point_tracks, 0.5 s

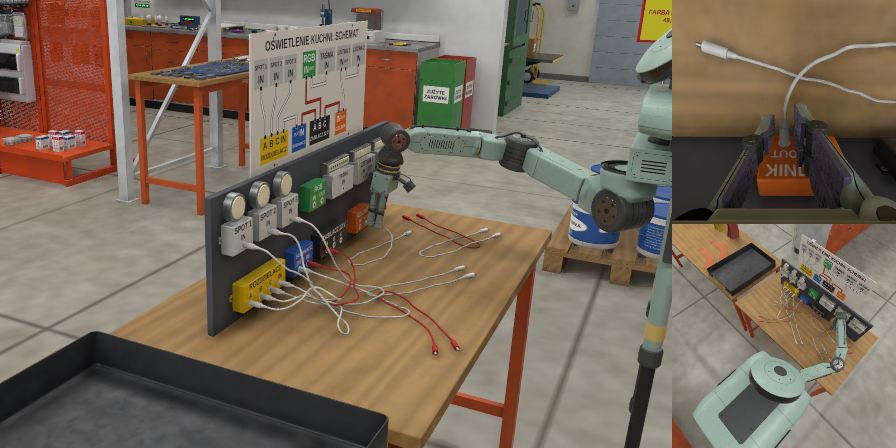R 117 -12 2115, -18 91 38, -43 28 -86, 22. Base. Camera 729, 3 -95 -32
0: (384.6, 179.5, 2.069)
1: (378.8, 216.7, 2.133)
2: (373.2, 220.7, 2.097)
base: (0.000, 0.000, 0.000)

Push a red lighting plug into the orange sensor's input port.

0: (394.3, 169.7, 2.065)
1: (388.7, 207.2, 2.129)
2: (382.7, 211.0, 2.094)
